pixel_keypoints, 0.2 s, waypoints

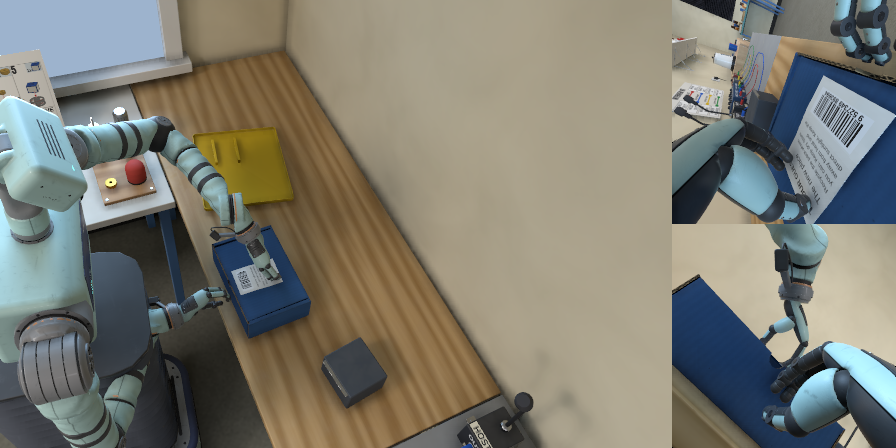R -292 194 1479, 63 12 77, 64 -65 -41, 14, tips 12 26 104, 18 52 105, 3 52 105. L -170 118 1497, 28 44 85, -46 -71 53, 36, tips 11 -14 104, 17 -62 105, 4 -63 105. Base. Camera 1376, 12 -59 -80

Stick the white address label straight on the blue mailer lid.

R349609501384617502391605502t500500500i500500500m500500500 L411541499425556500434583498t503503500i501499500m500501501 B500500500
